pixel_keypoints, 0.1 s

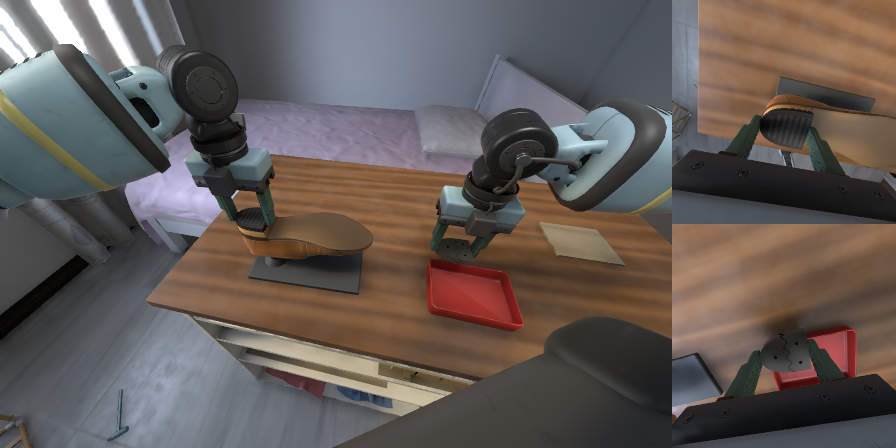R 229 44 439, 0 70 71, 97 16 -16, 62. L -155 -16 411, 3 70 71, 99 10 -14, 62. Base. Head -18 45. Camera 416, 0 -71 -71

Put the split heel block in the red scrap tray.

R645461502596528500636538503 L389392497433486498396481495 B500500500
